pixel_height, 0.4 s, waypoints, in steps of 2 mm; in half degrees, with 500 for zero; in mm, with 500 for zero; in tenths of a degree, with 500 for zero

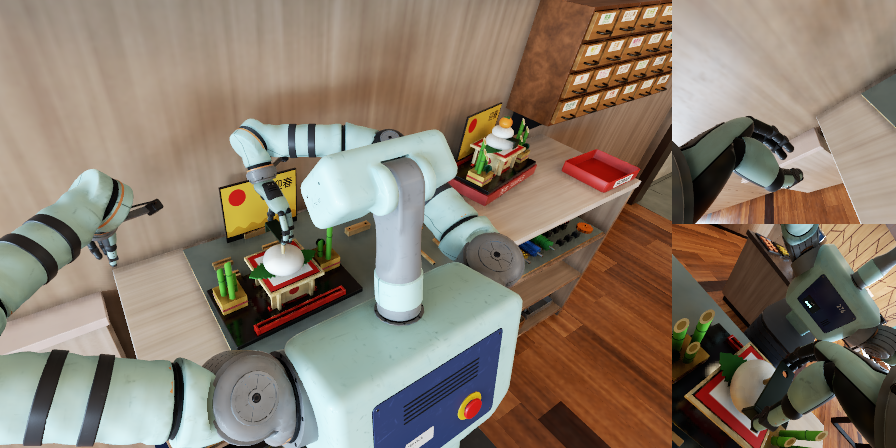R -100 586 716, -3 100 1, 55 2 -83, 71, tips 13 -4 105, 18 79 106, 3 80 105. L -392 530 548, 0 100 0, 79 0 -61, 22, tips 13 -22 105, 20 -57 105, 5 -57 105. Base. Camera 1584, 3 62 78, 100 -5 0

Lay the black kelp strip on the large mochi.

R278232494500500500485t500507501i499495501m500498500 L106255527500500500499t500500500i500500500m500500500 B500500500
